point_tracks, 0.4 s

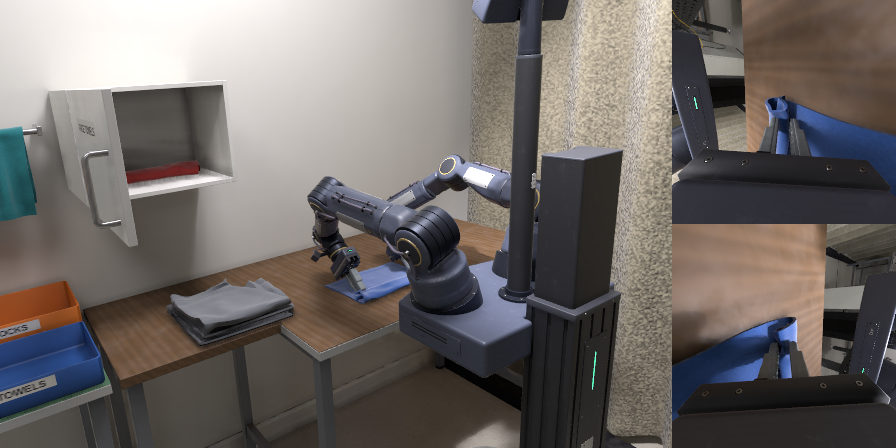R 262 150 1694, 47 78 -41, 33 -59 -74, 15. L 74 198 1569, 48 78 -41, -34 59 73, 16. Base. Camera 665, -6 -96 -28
0: (395.6, 239.6, 1.744)
1: (412.3, 271.2, 1.707)
2: (417.0, 265.7, 1.682)
10: (340.2, 256.2, 1.618)
11: (357.0, 290.7, 1.582)
12: (361.3, 284.9, 1.556)
base: (0.000, 0.000, 0.000)

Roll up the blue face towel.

0: (394.4, 236.4, 1.746)
1: (409.7, 268.9, 1.715)
2: (414.9, 263.7, 1.688)
10: (338.9, 252.8, 1.620)
11: (354.7, 288.0, 1.590)
12: (359.3, 282.8, 1.563)
